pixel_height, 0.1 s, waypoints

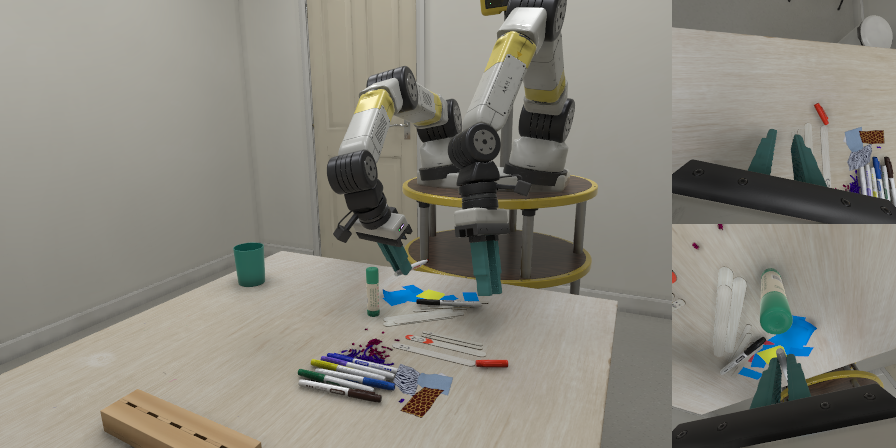R 125 340 969, 39 85 37, -69 0 72, 11. L 262 332 806, 4 94 -32, -73 -19 -65, 23. Camera 424, -1 24 97, 100 5 0

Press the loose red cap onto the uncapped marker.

R401265084501500500489 L489298085502475500500
